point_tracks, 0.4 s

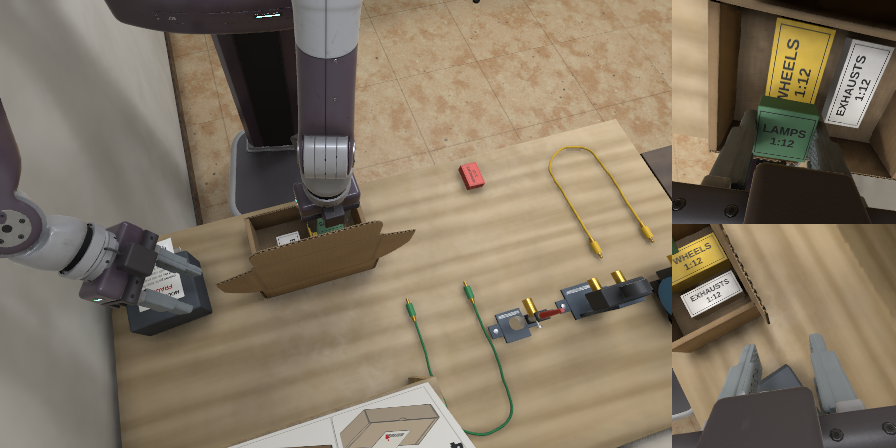R -218 94 544, 54 44 72, -6 87 -48, 45. L -16 -9 681, -1 36 93, -96 27 -12, 46. Base. Camera 729, 2 -37 -93
0: (101.6, 257.2, 0.458)
1: (189.1, 267.1, 0.560)
2: (177.7, 310.2, 0.529)
10: (325.8, 188.3, 0.569)
11: (308.6, 223.0, 0.677)
12: (343.8, 213.4, 0.685)
base: (0.000, 0.000, 0.000)

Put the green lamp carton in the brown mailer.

0: (102.8, 258.3, 0.459)
1: (190.0, 268.0, 0.561)
2: (178.6, 311.1, 0.529)
10: (327.7, 205.9, 0.606)
11: (313.0, 235.8, 0.714)
12: (342.5, 227.6, 0.721)
